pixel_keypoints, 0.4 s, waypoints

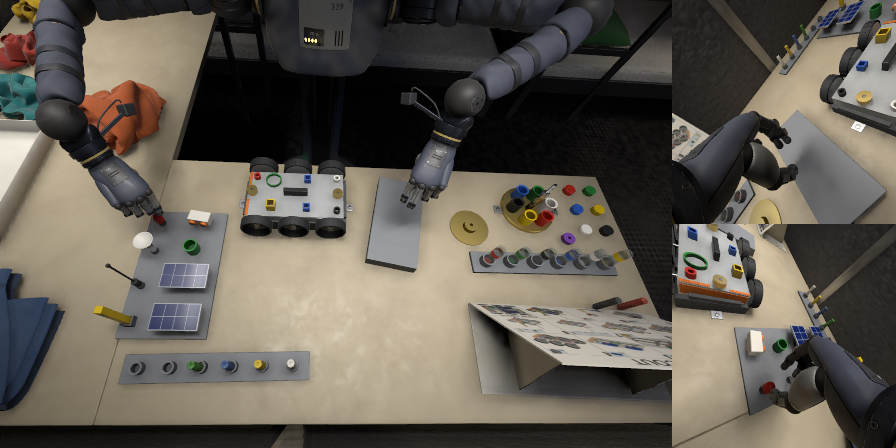R -420 -42 726, -6 46 89, 74 62 -27, 20, tips 15 22 124, 15 71 126, 6 44 74, -10 40 66, -22 39 60. L 176 -73 739, -7 46 89, 41 -79 45, 32, tips 15 -23 124, 24 -70 125, 6 -70 125, -10 -40 66, -22 -40 59. Base. Camera 744, 6 -46 -89

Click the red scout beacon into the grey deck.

R289434522311472517321485520t500501500i500501500m500500499r500500500l500500500 L591402501576441498571462503t500500500i500500500m500500500r500500500l501501501 B500500500
